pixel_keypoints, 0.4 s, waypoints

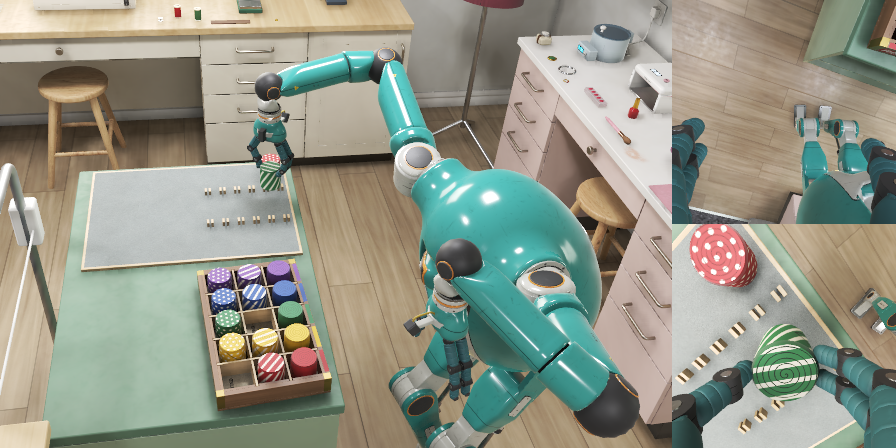R -175 -152 1951, -5 78 62, 89 31 -33, 47, tips 0 -32 145, 12 32 146, -12 32 147. L 179 239 1302, -5 77 64, -43 -59 68, 126, tips 0 75 145, 12 -74 147, -12 -74 147. Base. Camera 1242, 6 -78 -63

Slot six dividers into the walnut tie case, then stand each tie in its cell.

R431363458423419459441427461t500515496i500488497m500486497 L610630500 B500500500
